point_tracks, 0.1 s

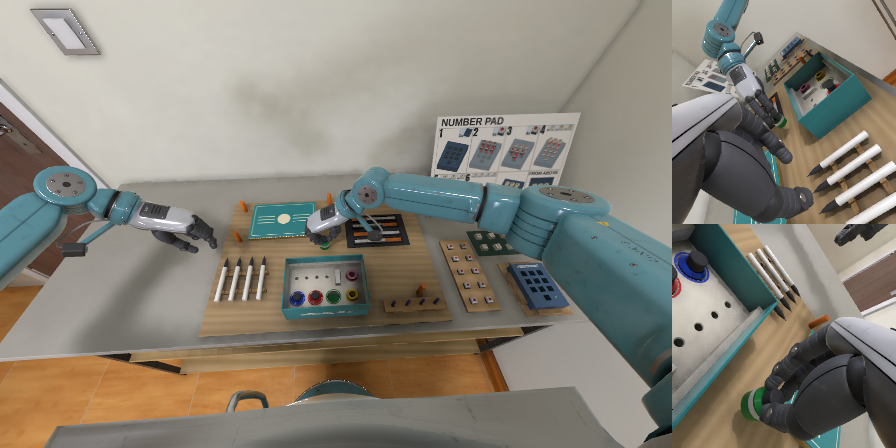R -32 38 629, -1 48 88, -100 5 -4, 11, tips 15 33 124, 24 58 125, 6 60 125. L -298 50 522, 20 59 78, -97 22 8, 17, tips 15 -25 125, 15 -70 125, 6 -43 74. Base. Camera 1392, 0 -62 -78
0: (321.3, 214.4, 0.523)
1: (328.9, 236.9, 0.629)
2: (317.3, 237.5, 0.628)
3: (0.015, 0.033, 0.124)
4: (0.024, 0.058, 0.125)
5: (0.006, 0.060, 0.125)
10: (159.2, 211.7, 0.428)
11: (193.8, 247.2, 0.523)
12: (209.1, 243.7, 0.520)
13: (0.015, -0.025, 0.125)
14: (0.015, -0.070, 0.125)
15: (0.006, -0.043, 0.074)
base: (0.000, 0.000, 0.000)

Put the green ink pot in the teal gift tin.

0: (321.3, 204.8, 0.482)
1: (327.1, 230.8, 0.587)
2: (319.2, 231.2, 0.587)
3: (0.016, 0.043, 0.121)
4: (0.023, 0.053, 0.123)
5: (0.006, 0.055, 0.123)
10: (159.3, 211.7, 0.428)
11: (193.8, 247.3, 0.523)
12: (209.2, 243.8, 0.521)
13: (0.015, -0.025, 0.124)
14: (0.015, -0.069, 0.125)
